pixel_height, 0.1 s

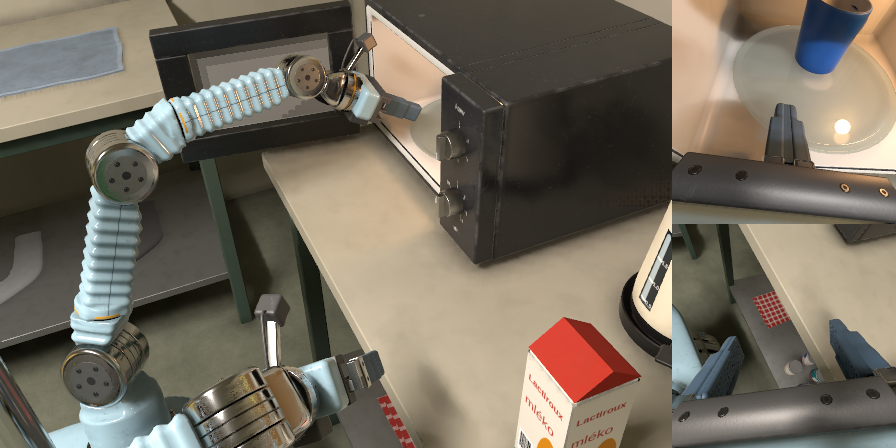R -56 593 474, 27 65 71, 92 -38 -1, 94. L 86 582 1052, 84 49 24, 28 -1 -96, 0. Camera 670, -5 62 78, 100 9 0

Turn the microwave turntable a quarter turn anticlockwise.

R332377077 L417109082499499504500
